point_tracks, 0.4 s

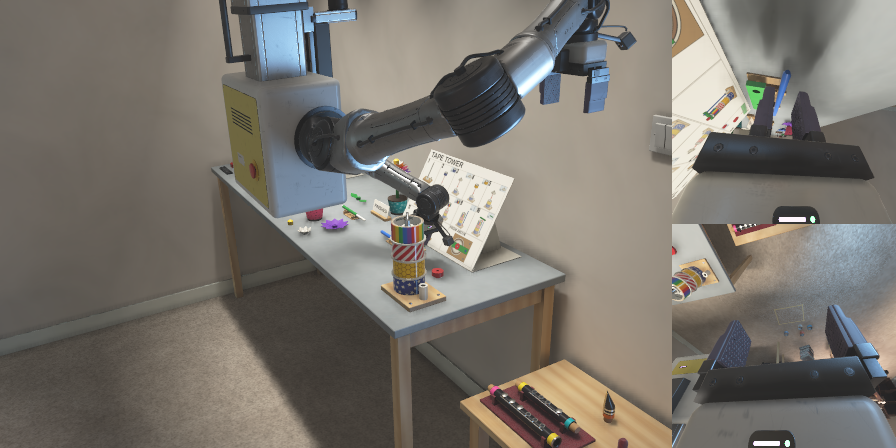R 419 -220 1075, 7 93 37, 42 31 -85, 94. L 257 49 1871, -13 68 72, -90 22 -37, 24. Base. Camera 834, -7 -93 -37
0: (575.4, 29.3, 1.031)
1: (547.2, 95.5, 1.124)
2: (595.2, 104.3, 1.027)
10: (427.3, 211.8, 1.785)
11: (411.9, 240.4, 1.863)
12: (424.1, 237.2, 1.879)
base: (0.000, 0.000, 0.000)

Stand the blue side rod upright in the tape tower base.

0: (575.4, 29.3, 1.031)
1: (547.2, 95.5, 1.124)
2: (595.3, 104.3, 1.027)
10: (425.5, 220.0, 1.801)
11: (410.3, 248.1, 1.879)
12: (422.4, 244.8, 1.895)
